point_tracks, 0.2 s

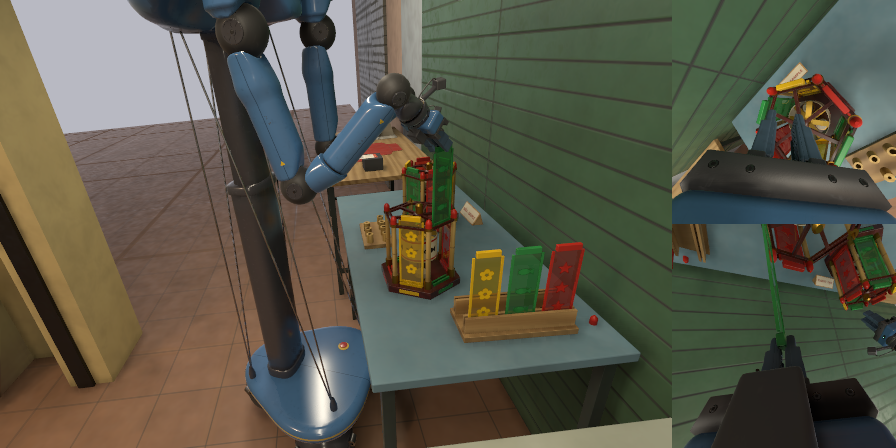R 275 -204 952, 67 38 63, -56 -31 77, 9. L 372 -296 1410, 59 68 44, -61 73 -31, 24. Base. Camera 1447, -9 -90 -42
0: (417.8, 117.0, 0.876)
1: (447.4, 144.1, 0.941)
2: (438.5, 142.4, 0.963)
10: (417.9, 119.2, 1.357)
11: (430.3, 148.6, 1.403)
12: (436.5, 140.9, 1.417)
base: (0.000, 0.000, 0.000)

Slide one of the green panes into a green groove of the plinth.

0: (417.8, 119.0, 0.878)
1: (446.9, 145.8, 0.944)
2: (438.9, 144.3, 0.964)
